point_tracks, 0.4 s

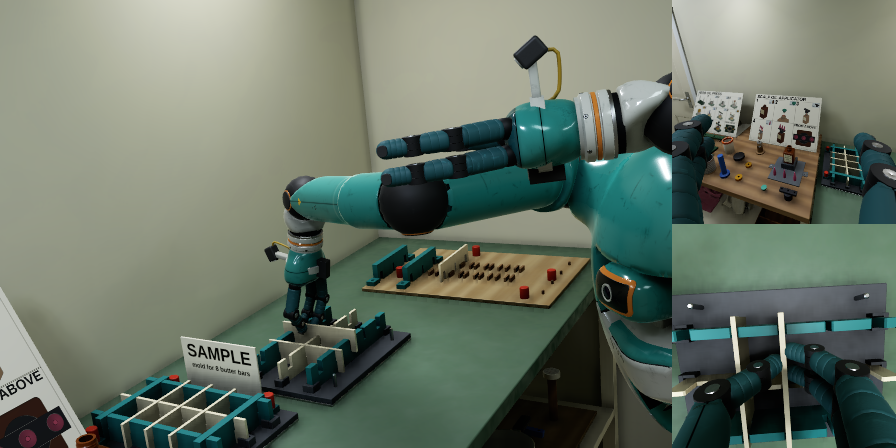R -54 174 1435, -2 93 38, 53 -31 79, 0, tips 0 -8 144, 12 8 146, -12 8 146. L 66 -64 742, -96 12 25, 22 -19 96, 126, tips 0 75 145, 12 -74 147, -12 -74 147. Base. Camera 1394, -11 -96 -25
0: (304.3, 260.2, 1.389)
1: (300.7, 325.1, 1.427)
2: (307.1, 320.5, 1.442)
3: (0.000, -0.008, 0.144)
4: (0.012, 0.008, 0.146)
5: (-0.012, 0.008, 0.146)
10: (544.9, 132.4, 0.712)
11: (418.6, 143.9, 0.812)
12: (396.1, 161.8, 0.672)
13: (0.000, 0.075, 0.145)
14: (0.012, -0.074, 0.147)
15: (-0.012, -0.074, 0.147)
base: (0.000, 0.000, 0.000)

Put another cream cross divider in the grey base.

0: (305.0, 266.4, 1.392)
1: (301.4, 331.0, 1.429)
2: (307.8, 326.3, 1.445)
3: (0.000, 0.014, 0.132)
4: (0.012, -0.009, 0.137)
5: (-0.012, -0.010, 0.137)
10: (544.9, 132.2, 0.712)
11: (418.6, 143.7, 0.812)
12: (396.1, 161.6, 0.672)
